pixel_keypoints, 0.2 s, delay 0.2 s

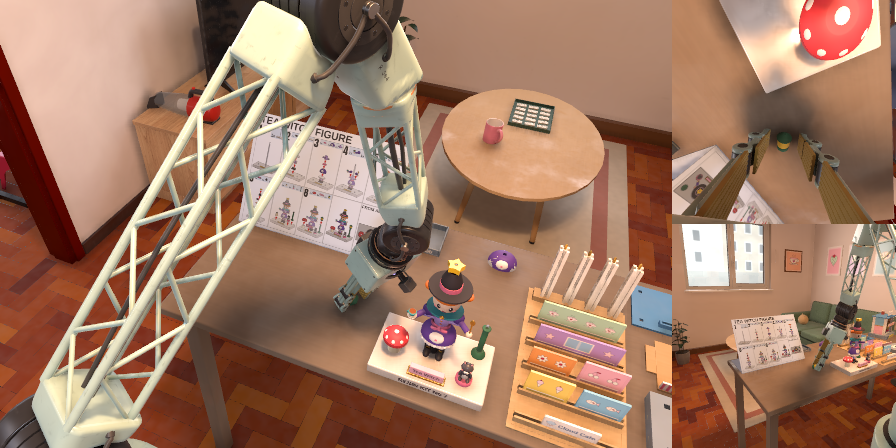R 42 167 1212, -26 49 83, -79 38 -47, 55. Camera 956, 3 -75 -66

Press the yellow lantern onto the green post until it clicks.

R532574502529594502504616502
